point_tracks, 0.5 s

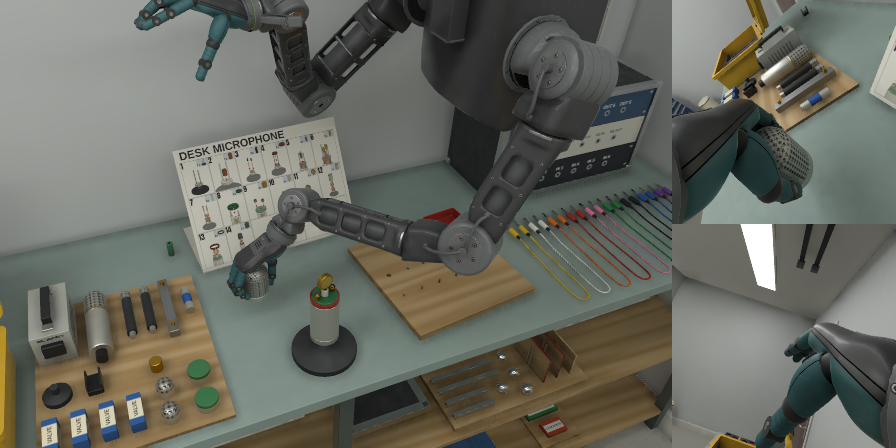R -258 -280 959, -58 80 -12, -57 -51 -64, 96, tips 15 -12 123, 21 106 124, 4 106 125, -13 107 122. L -177 132 1312, -2 79 62, 91 -24 33, 51, tips 14 -14 124, 22 -79 125, 4 -80 125, -12 -73 122. Base. Camera 1009, 2 -78 -62
0: (219.4, -8.4, 0.973)
1: (200.1, 72.7, 0.997)
2: (146.1, 22.3, 0.922)
3: (0.015, -0.012, 0.123)
4: (0.021, 0.106, 0.124)
5: (0.004, 0.106, 0.125)
6: (-0.013, 0.107, 0.122)
10: (250.3, 241.2, 1.238)
11: (269.4, 278.8, 1.324)
12: (238.6, 287.6, 1.300)
13: (0.014, -0.014, 0.124)
14: (0.022, -0.079, 0.125)
15: (0.004, -0.080, 0.125)
16: (-0.012, -0.073, 0.122)
base: (0.000, 0.000, 0.000)

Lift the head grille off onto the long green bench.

0: (219.4, -8.3, 0.973)
1: (200.1, 72.7, 0.997)
2: (146.0, 22.3, 0.922)
10: (251.0, 259.1, 1.271)
11: (266.1, 295.5, 1.355)
12: (242.4, 302.4, 1.336)
13: (0.018, -0.051, 0.114)
14: (0.020, -0.056, 0.120)
15: (0.004, -0.066, 0.122)
